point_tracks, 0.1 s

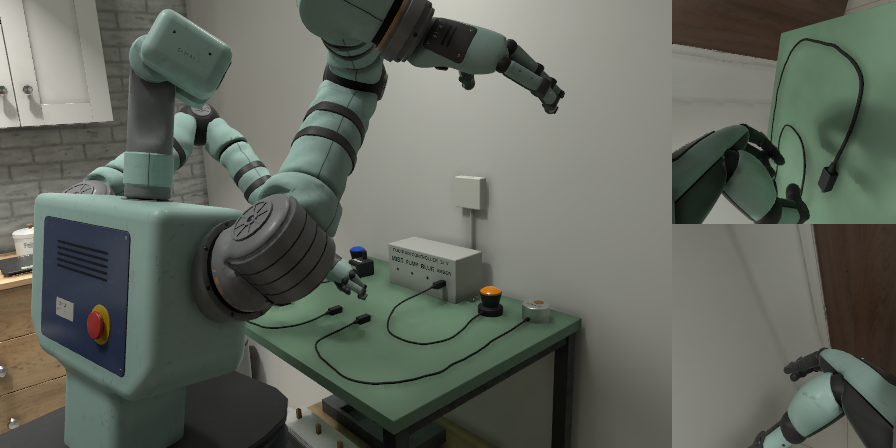R 176 -139 524, 61 32 72, 64 33 -69, 81, tips 13 -10 103, 18 89 104, 3 90 105. L 41 142 1013, 51 69 52, -61 -14 78, 15, tips 14 -20 91, 14 -59 92, 6 -36 62. Base. Camera 424, -6 -97 -22
0: (454.5, 15.7, 0.437)
1: (466.5, 81.1, 0.559)
2: (552.7, 95.4, 0.489)
3: (0.013, -0.010, 0.103)
4: (0.018, 0.089, 0.104)
5: (0.003, 0.090, 0.105)
10: (324.2, 255.2, 0.951)
11: (350.1, 292.6, 1.027)
12: (361.4, 297.0, 0.999)
13: (0.014, -0.020, 0.091)
14: (0.014, -0.059, 0.092)
15: (0.006, -0.036, 0.062)
base: (0.000, 0.000, 0.000)

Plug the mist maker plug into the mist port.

0: (454.4, 15.8, 0.437)
1: (466.4, 81.3, 0.558)
2: (552.6, 95.6, 0.488)
10: (325.1, 257.4, 0.953)
11: (350.9, 294.7, 1.028)
12: (362.0, 299.2, 1.001)
13: (0.015, -0.020, 0.091)
14: (0.015, -0.058, 0.092)
